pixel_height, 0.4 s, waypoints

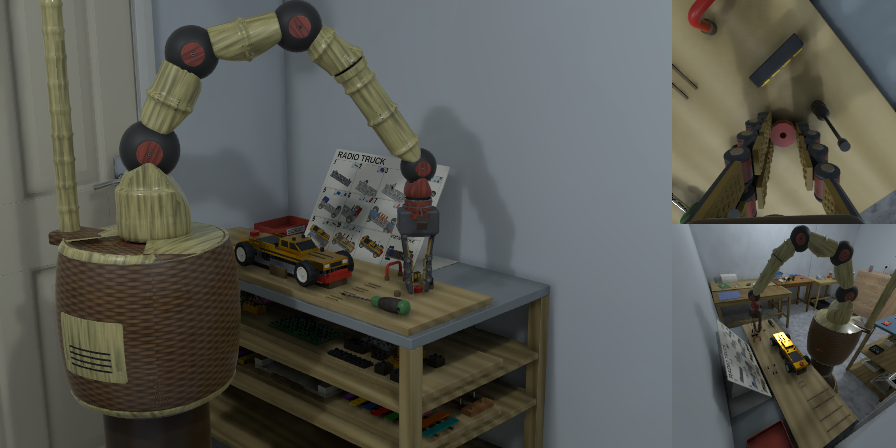R 182 657 2024, 0 100 -1, 100 0 6, 23. Camera 697, 0 25 97, 100 1 0

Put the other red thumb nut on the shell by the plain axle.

R416276054500497500477
